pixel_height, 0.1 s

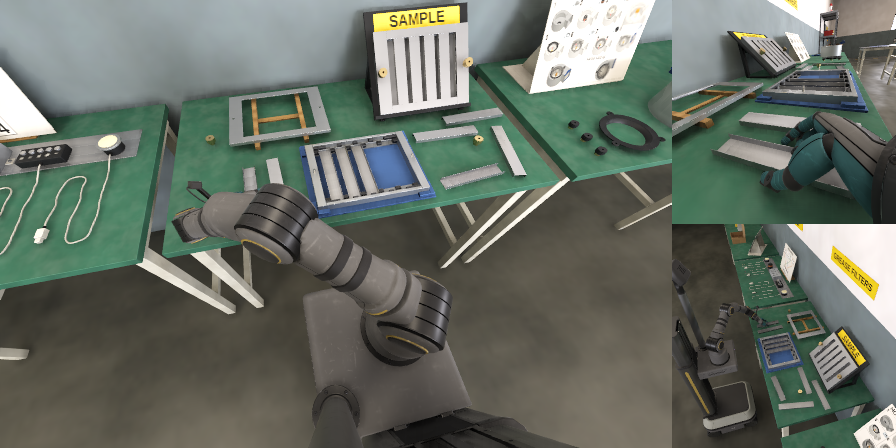R -244 588 448, -19 64 74, 97 0 25, 29, tips 13 11 104, 12 69 105, 6 36 62. Base. Camera 601, 0 86 50, 100 0 0

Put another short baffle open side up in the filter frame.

R250191013500500500492t500506500i500495500m500501500
